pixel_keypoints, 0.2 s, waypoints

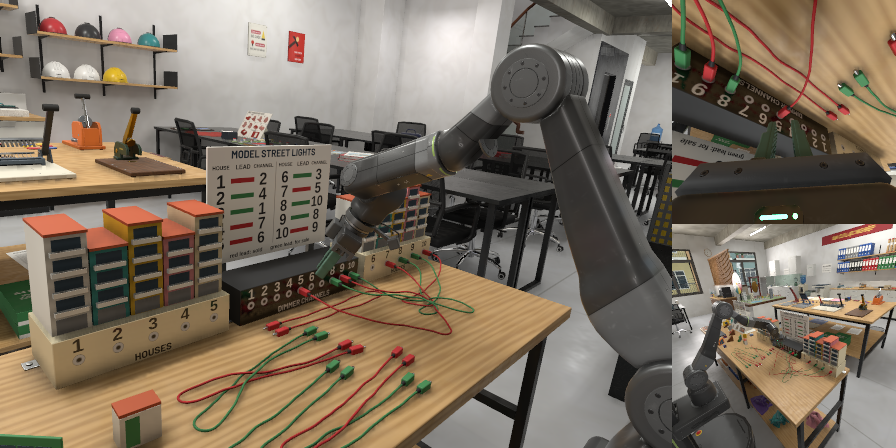R -29 98 1016, -56 75 36, -7 39 -92, 20. Base. Camera 466, 8 -96 -26

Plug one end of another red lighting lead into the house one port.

R502515478465571461470587463 B500500500
